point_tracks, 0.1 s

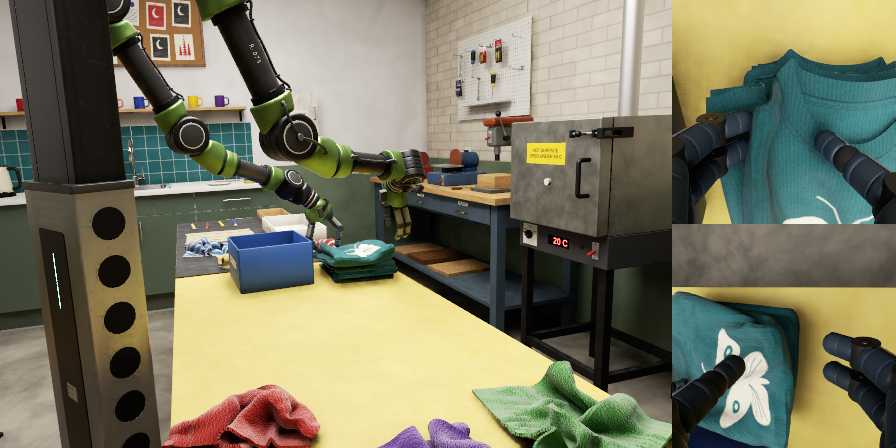R 168 11 1440, 5 83 55, 39 49 -78, 56, tips 0 -37 146, 12 36 147, -12 36 147. L -28 70 1628, 24 95 21, 94 -28 18, 44, tips 0 31 146, 12 -30 147, -12 -30 147. Base. Camera 1227, -4 -98 -17
0: (394.0, 190.4, 1.374)
1: (387.3, 220.3, 1.470)
2: (400.1, 233.5, 1.410)
3: (0.000, -0.037, 0.146)
4: (0.012, 0.036, 0.147)
5: (-0.012, 0.036, 0.147)
10: (317.4, 209.2, 1.603)
11: (335.8, 241.7, 1.634)
12: (317.2, 247.3, 1.623)
13: (0.000, 0.031, 0.146)
14: (0.012, -0.030, 0.147)
15: (-0.012, -0.030, 0.147)
base: (0.000, 0.000, 0.000)

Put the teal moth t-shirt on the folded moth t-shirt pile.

4: (0.012, 0.037, 0.147)
5: (-0.012, 0.037, 0.147)
10: (319.3, 209.2, 1.605)
11: (337.7, 241.6, 1.636)
12: (319.1, 247.2, 1.625)
